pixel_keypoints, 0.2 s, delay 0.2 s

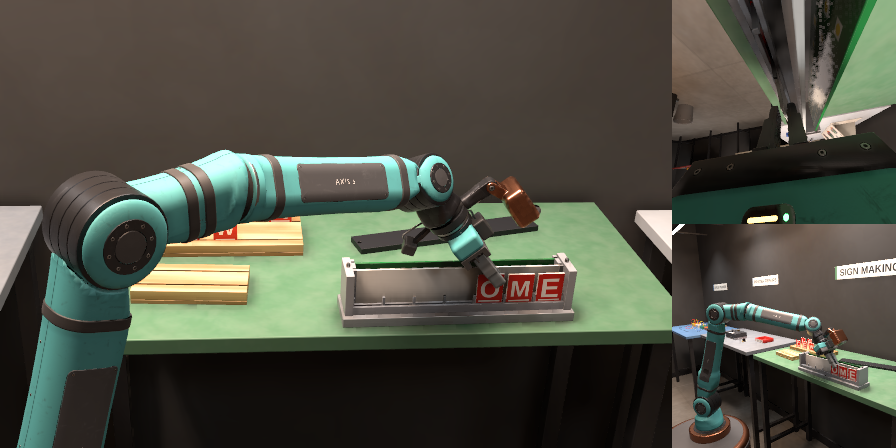R 268 89 1559, 60 69 41, -10 -44 89, 11. Base. Camera 826, 3 -90 -43

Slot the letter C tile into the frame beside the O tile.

R600450489642532490638519490 B500500500
